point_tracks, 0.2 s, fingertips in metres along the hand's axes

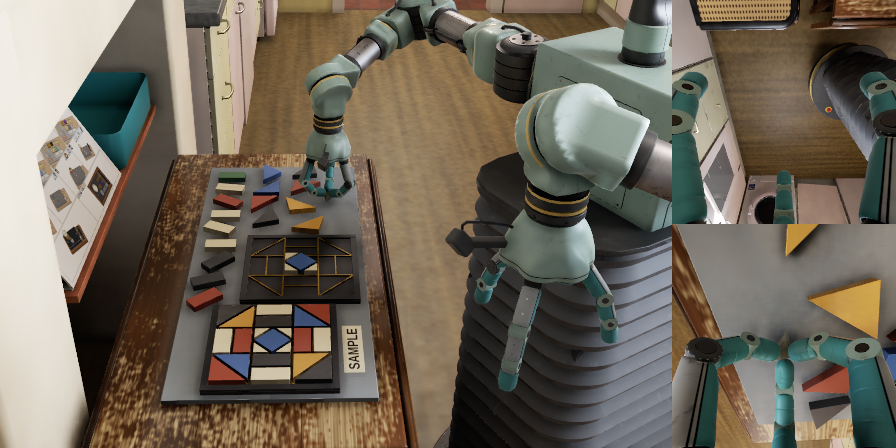R -17 -62 1684, -1 86 52, -81 -31 49, 10, tips 0 -13 133, 11 7 133, -11 7 133. L 212 116 866, -1 85 52, -51 -45 73, 142, tips 0 82 147, 71 -41 147, -71 -41 147. Base. Camera 1600, 1 -85 -52
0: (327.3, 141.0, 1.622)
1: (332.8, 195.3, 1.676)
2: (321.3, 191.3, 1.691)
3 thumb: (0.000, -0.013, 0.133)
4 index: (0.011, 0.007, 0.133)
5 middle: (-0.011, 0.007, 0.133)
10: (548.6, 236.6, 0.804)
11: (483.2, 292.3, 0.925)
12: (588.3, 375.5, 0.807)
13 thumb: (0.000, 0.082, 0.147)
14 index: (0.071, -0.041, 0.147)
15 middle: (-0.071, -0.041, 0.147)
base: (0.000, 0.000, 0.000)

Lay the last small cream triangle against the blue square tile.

0: (326.4, 137.3, 1.601)
1: (329.8, 192.0, 1.657)
2: (322.6, 188.8, 1.669)
3 thumb: (0.000, -0.009, 0.131)
4 index: (0.007, 0.004, 0.129)
5 middle: (-0.007, 0.004, 0.129)
10: (548.7, 236.8, 0.803)
11: (483.1, 292.4, 0.925)
12: (588.3, 375.8, 0.807)
